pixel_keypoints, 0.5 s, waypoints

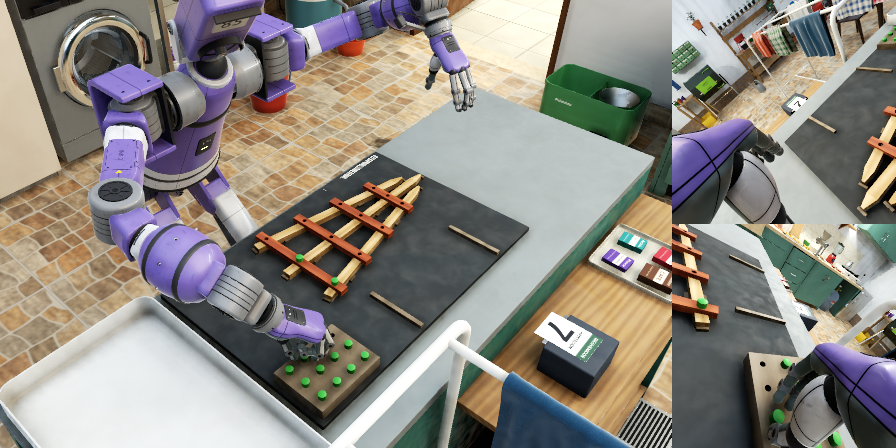R -57 233 1188, 1 76 66, 98 -12 13, 22, tips 15 29 124, 24 66 126, 6 65 125, -10 40 66. L 254 -302 1540, 0 76 65, -54 -55 64, 96, tips 15 12 123, 21 -106 124, 4 -106 125, -13 -107 122. Base. Camera 1007, 0 -76 -65

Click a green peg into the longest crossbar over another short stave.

R465626502459694503476691501t500505500i499494500m500495500r500500500 L612236500
